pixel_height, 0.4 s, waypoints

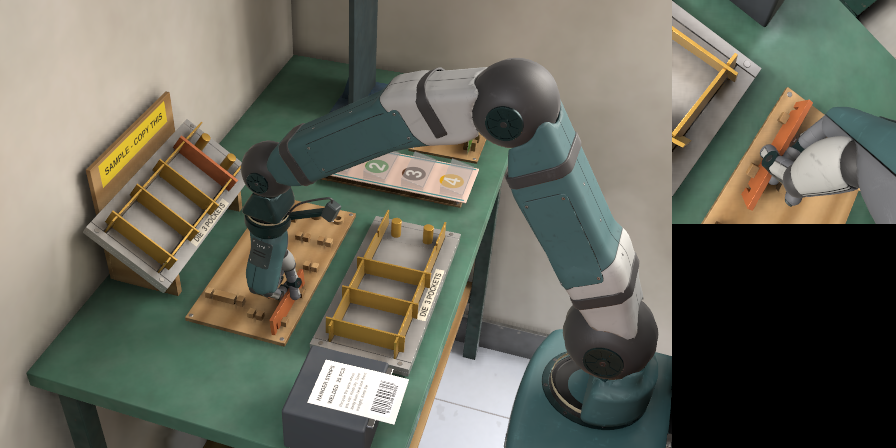R -81 890 967, 24 80 55, -44 59 -67, 0, tips 40 60 112, 20 48 121, 6 32 99. Camera 926, 0 63 78, 100 0 0

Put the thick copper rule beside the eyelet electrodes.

R285276046t494499501i500498499m500500499
